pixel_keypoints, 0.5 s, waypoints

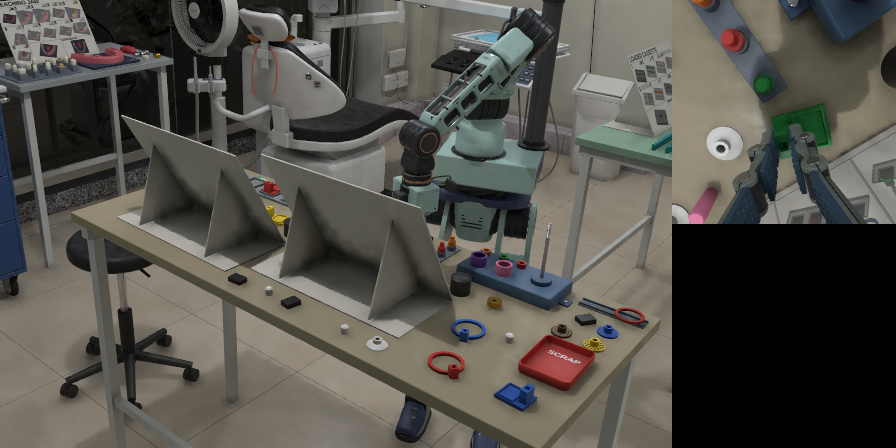R 170 72 1736, -2 91 42, 50 38 -78, 13. Base. Camera 1676, 3 -91 -41

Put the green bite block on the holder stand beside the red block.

R572423491565495489573500492
